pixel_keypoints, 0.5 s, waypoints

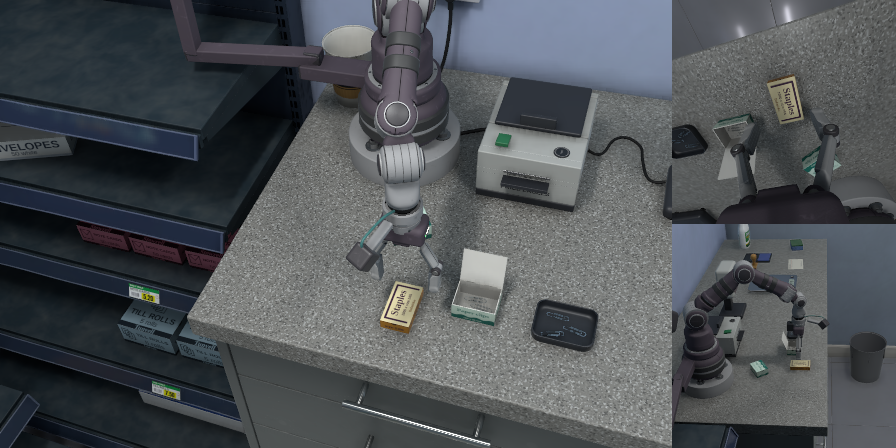R 86 64 979, 9 68 72, -94 -19 29, 60. Camera 1733, -8 -69 -72

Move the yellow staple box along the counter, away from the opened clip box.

R562518537594623534534603533
